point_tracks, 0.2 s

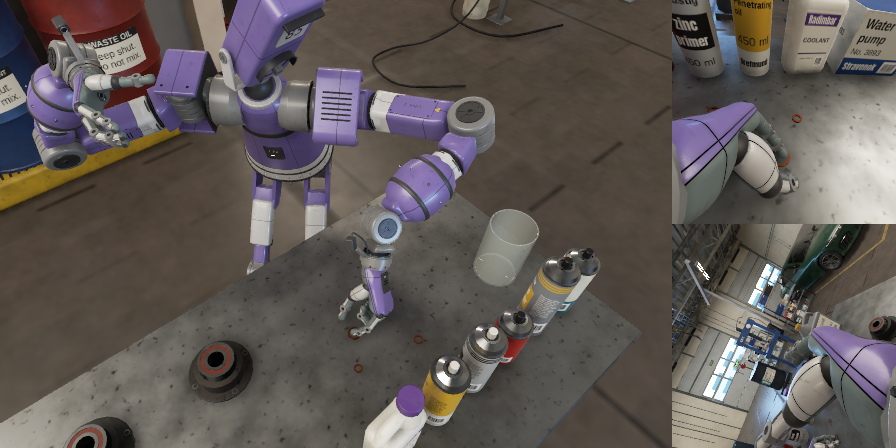R -333 -196 744, 96 15 -24, -25 84 -48, 96, tips 15 -12 123, 21 106 124, 4 106 125, -13 107 122. L 29 209 962, -60 66 45, -62 -74 26, 14, tips 15 -27 125, 15 -67 125, 6 -43 74, -10 -40 66. Camera 1843, 0 -64 -77
0: (70.7, 97.0, 0.773)
1: (146.8, 78.5, 0.772)
2: (113.9, 129.4, 0.716)
3: (0.015, -0.012, 0.123)
4: (0.021, 0.106, 0.124)
5: (0.004, 0.106, 0.125)
6: (-0.013, 0.107, 0.122)
10: (385.8, 288.2, 0.907)
11: (344.0, 315.7, 0.966)
12: (353.9, 328.3, 0.957)
13: (0.015, -0.027, 0.125)
14: (0.015, -0.067, 0.125)
15: (0.006, -0.043, 0.074)
16: (-0.010, -0.040, 0.066)

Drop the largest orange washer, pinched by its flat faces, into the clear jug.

0: (70.8, 97.1, 0.772)
1: (146.9, 78.7, 0.771)
2: (113.9, 129.7, 0.716)
10: (391.4, 281.1, 0.924)
11: (349.3, 306.9, 0.985)
12: (359.9, 320.6, 0.976)
13: (0.014, -0.026, 0.124)
14: (0.012, -0.072, 0.127)
